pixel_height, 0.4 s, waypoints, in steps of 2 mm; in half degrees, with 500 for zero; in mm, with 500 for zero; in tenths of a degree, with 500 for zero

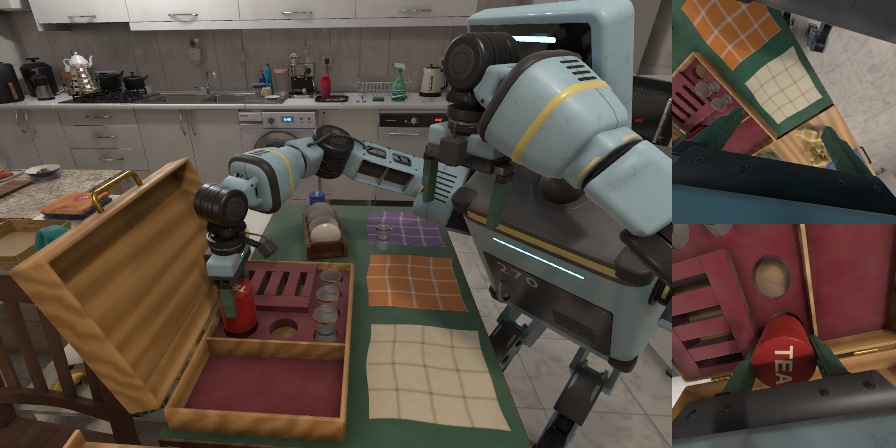R -207 481 600, 0 100 0, -7 0 -100, 67. L 188 249 531, 0 100 0, 59 0 -81, 110. Base. Camera 1386, -1 46 89, 100 1 0

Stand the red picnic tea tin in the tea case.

R236304445500500500494 L458205568 B500500500
